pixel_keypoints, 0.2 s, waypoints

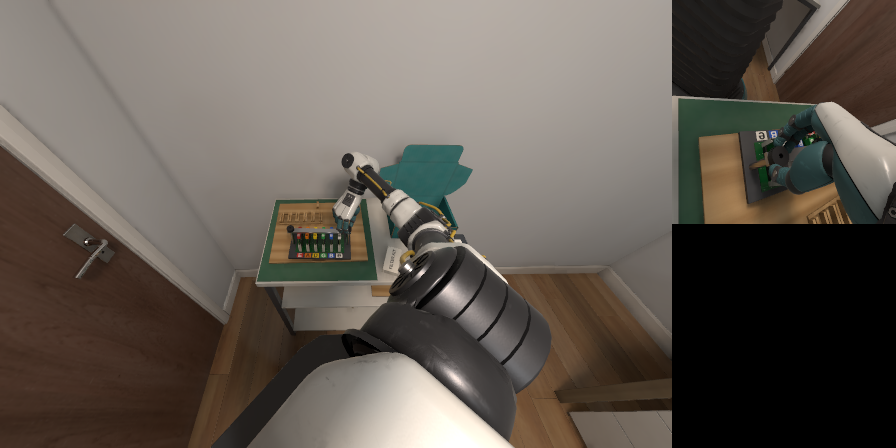R 45 13 816, 1 65 76, -61 60 -51, 20, tips 14 29 125, 24 64 125, 7 64 126, -10 40 66, -21 39 59. Base. Head -47 49. Camera 753, 0 -65 -76

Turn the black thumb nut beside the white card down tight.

R512468501513502495509506509t503526491i498487496m499488494r500500498l500500498 B500500500
